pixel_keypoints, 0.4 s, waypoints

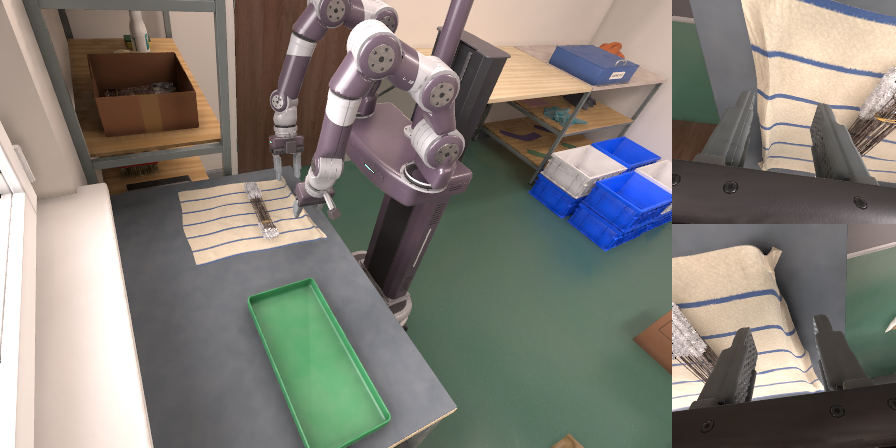R -150 -154 1197, 0 91 42, 90 -18 39, 50. L -85 -39 1090, -29 45 84, -90 17 -40, 50. Base. Camera 778, 15 -72 -67

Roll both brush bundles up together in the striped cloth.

R449368500444427503459424497 L481445501462480505478476497 B500500500
